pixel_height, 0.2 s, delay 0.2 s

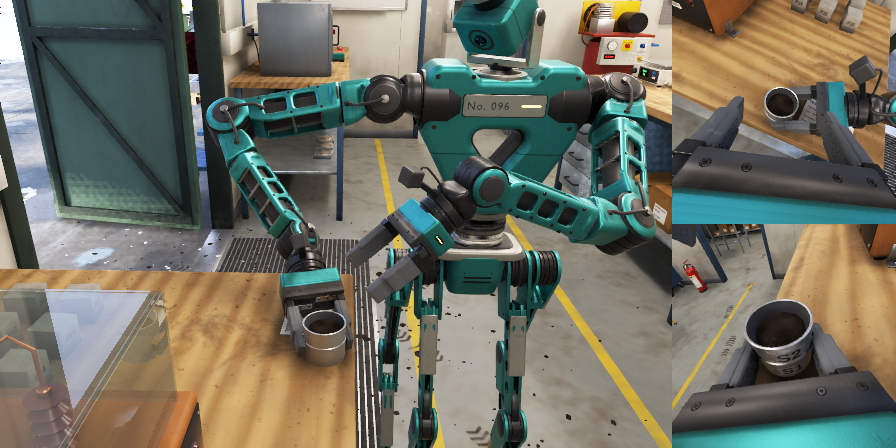R -14 486 677, 24 36 -90, -97 0 -25, 61. L 47 377 692, -77 61 -20, -25 0 97, 94. Camera 509, 0 40 92, 100 -1 0

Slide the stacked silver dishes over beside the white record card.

R323341022500500500492 L363277125500500500479
